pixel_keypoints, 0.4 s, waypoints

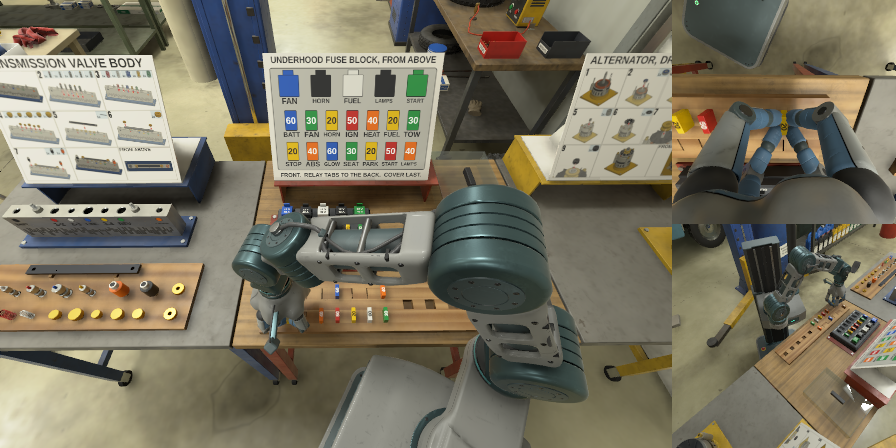R -106 198 634, 0 58 81, -72 -56 41, 13, tips 0 -16 156, 16 0 156, 0 16 156, -15 0 156. Base. Head 29 54. Camera 676, 0 -58 -81

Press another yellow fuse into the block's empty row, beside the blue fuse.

R438575439451617453445608445t500510495i482500490m500482490r519500489 B500500500
